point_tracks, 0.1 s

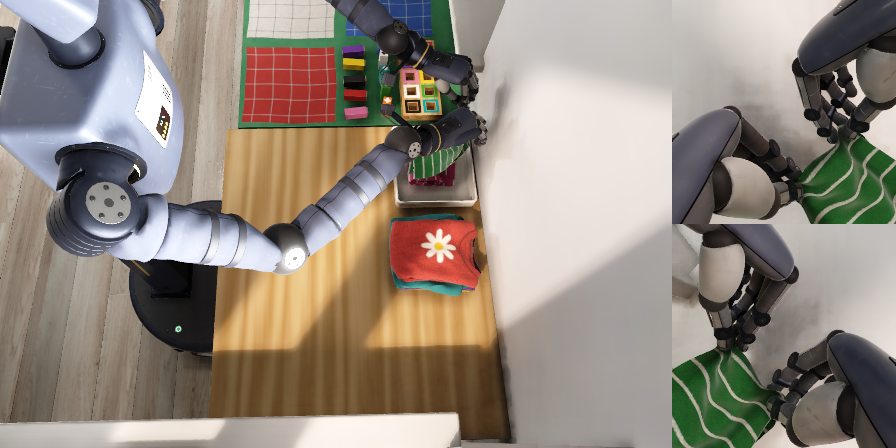R 294 -200 1188, 49 17 85, 71 -64 -28, 0, tips 19 46 121, 25 59 126, 4 56 125, -13 50 122, -27 52 109. L 292 -275 1214, 48 54 69, -78 -10 62, 0, tips 15 -38 126, 22 -51 126, 3 -48 126, -13 -46 122, -28 -49 109. Base. Camera 1985, 1 -37 -93
0: (450.2, 114.7, 1.085)
1: (463.3, 136.2, 1.190)
2: (470.3, 130.0, 1.185)
3: (0.019, 0.046, 0.121)
4: (0.025, 0.059, 0.126)
5: (0.004, 0.056, 0.125)
6: (-0.013, 0.050, 0.122)
7: (-0.027, 0.052, 0.109)
10: (445.7, 62.9, 1.130)
11: (459.3, 102.3, 1.220)
12: (467.5, 102.0, 1.207)
13: (0.015, -0.038, 0.126)
14: (0.022, -0.051, 0.126)
15: (0.003, -0.048, 0.126)
16: (-0.013, -0.046, 0.122)
17: (-0.028, -0.049, 0.109)
base: (0.000, 0.000, 0.000)

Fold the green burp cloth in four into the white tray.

0: (452.9, 115.2, 1.087)
1: (466.2, 136.5, 1.192)
2: (473.2, 130.3, 1.186)
3: (0.019, 0.068, 0.109)
4: (0.020, 0.039, 0.118)
5: (0.005, 0.048, 0.122)
10: (448.3, 63.6, 1.133)
11: (462.5, 102.5, 1.222)
12: (470.6, 102.1, 1.210)
13: (0.019, -0.074, 0.107)
14: (0.019, -0.031, 0.117)
15: (0.005, -0.038, 0.120)
16: (-0.013, -0.047, 0.122)
